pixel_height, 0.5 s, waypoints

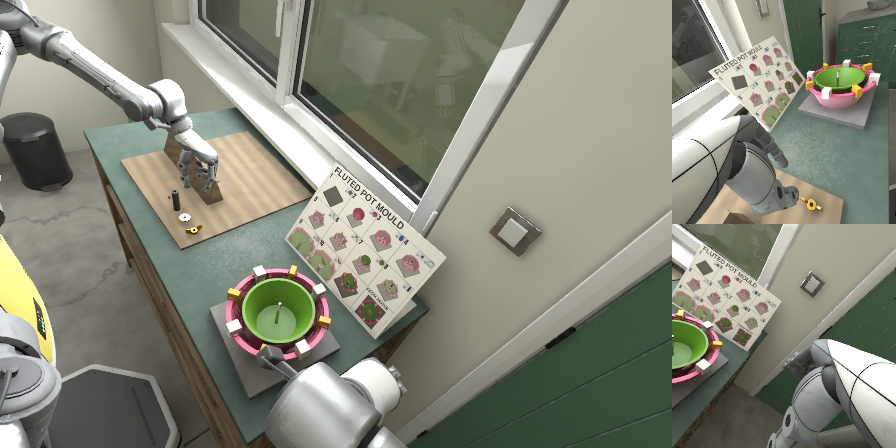R 135 534 171, 0 100 0, 79 0 62, 104, tips 9 -10 133, 25 112 135, 6 113 135, -11 113 131. L -240 685 752, -10 95 -30, -99 -9 4, 16, tips 15 -28 134, 16 -74 136, 7 -47 80, -11 -43 72. Base. Camera 867, 15 70 70, 98 -22 0

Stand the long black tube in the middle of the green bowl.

R346404334m500500500 L172173152494502490501t500501500i500499500m500500500r500500500 B500500500
